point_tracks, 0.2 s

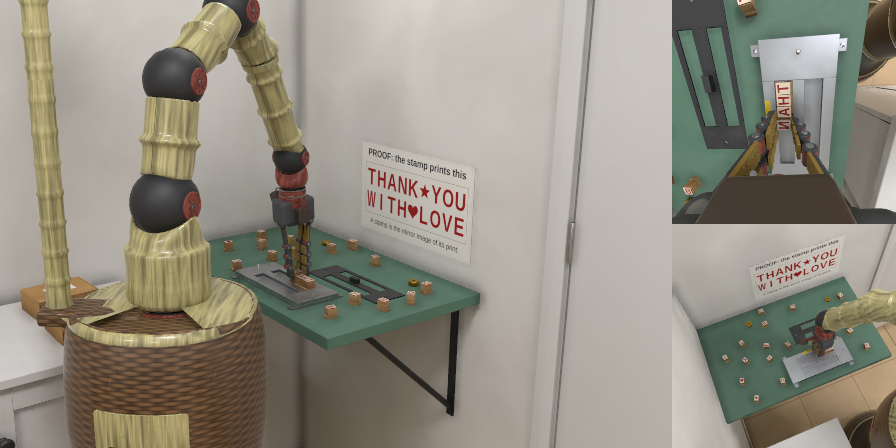R -96 107 2064, 3 95 32, -80 21 -56, 21. Camera 723, 1 -96 -28
0: (293.0, 220.3, 2.026)
1: (302.4, 265.2, 2.076)
2: (288.3, 269.3, 2.053)

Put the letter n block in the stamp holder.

0: (292.7, 222.8, 2.026)
1: (300.3, 268.1, 2.072)
2: (290.0, 271.2, 2.055)
